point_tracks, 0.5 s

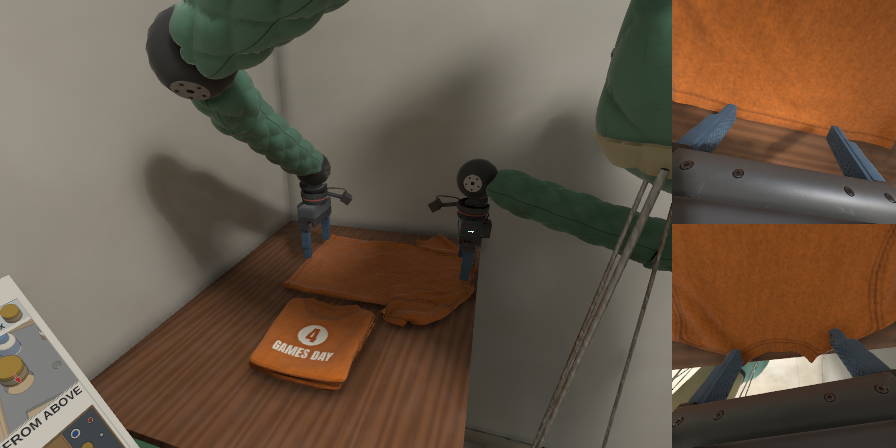R 304 94 953, -2 92 39, 25 -37 89, 105. L -51 54 1087, 3 93 38, -37 36 -86, 110. Base. Camera 501, -4 -93 -38
0: (470.4, 215.6, 0.907)
1: (463.8, 275.2, 0.898)
2: (461.9, 250.9, 1.009)
10: (313.8, 201.0, 1.041)
11: (305.9, 253.0, 1.031)
12: (325.4, 233.6, 1.142)
base: (0.000, 0.000, 0.000)

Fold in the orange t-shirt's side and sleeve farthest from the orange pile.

0: (470.8, 205.5, 0.926)
1: (454.0, 259.9, 0.936)
2: (465.8, 241.2, 1.024)
10: (319.9, 192.7, 1.063)
11: (314.0, 241.8, 1.063)
12: (329.3, 227.0, 1.154)
